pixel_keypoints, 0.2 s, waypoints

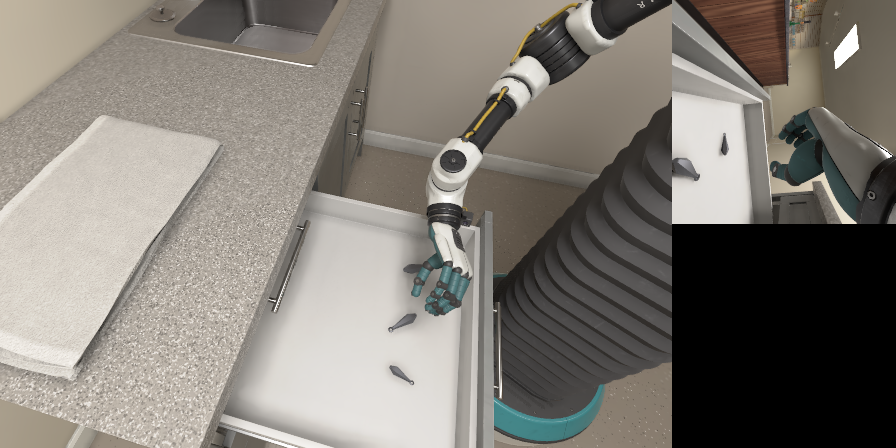R 168 139 650, -55 82 15, 50 47 -73, 37, tips 15 21 124, 21 73 125, 4 73 125, -13 73 122, -28 75 109. Camera 763, 4 -58 -81

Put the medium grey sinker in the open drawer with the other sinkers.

done
